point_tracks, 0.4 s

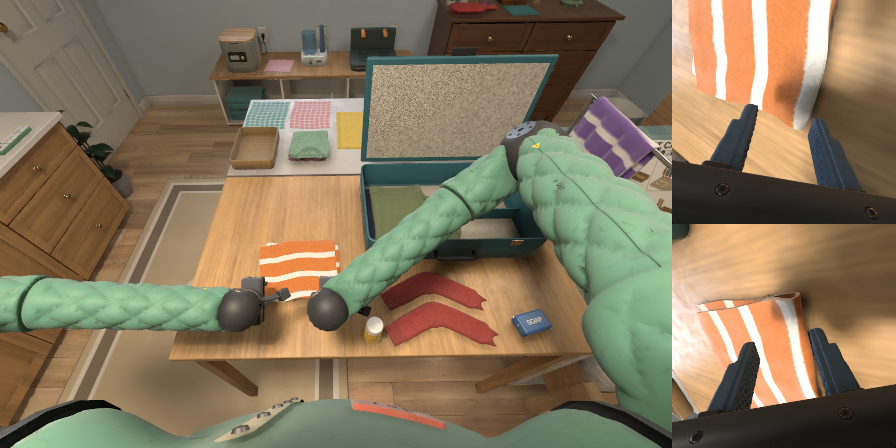R -16 193 810, 0 9 100, 1 100 -9, 46. L -203 195 810, 0 9 100, 1 100 -9, 46. Base. Head 0 52. Camera 1621, -1 -62 -79
0: (328.1, 300.2, 0.691)
1: (329.0, 280.4, 0.813)
2: (329.3, 304.6, 0.808)
10: (249.2, 301.0, 0.691)
11: (261.9, 305.4, 0.807)
12: (262.1, 281.2, 0.813)
base: (0.000, 0.000, 0.000)
head: (0.001, 0.908)

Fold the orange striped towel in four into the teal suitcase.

0: (327.9, 289.4, 0.663)
1: (329.1, 276.0, 0.787)
2: (329.4, 302.9, 0.772)
10: (245.6, 290.2, 0.662)
11: (258.5, 303.5, 0.771)
12: (259.8, 276.6, 0.787)
head: (-0.001, 0.907)
